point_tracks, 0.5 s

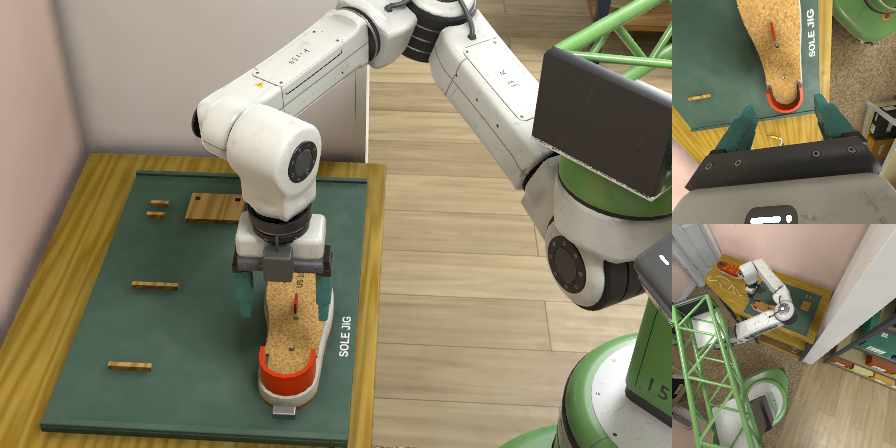R -60 95 1127, 1 77 64, 100 4 -6, 80. Base. Camera 939, -1 -77 -64
0: (279.9, 225.6, 1.050)
1: (242.2, 301.4, 1.130)
2: (326.5, 305.2, 1.124)
base: (0.000, 0.000, 0.000)

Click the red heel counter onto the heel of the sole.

done
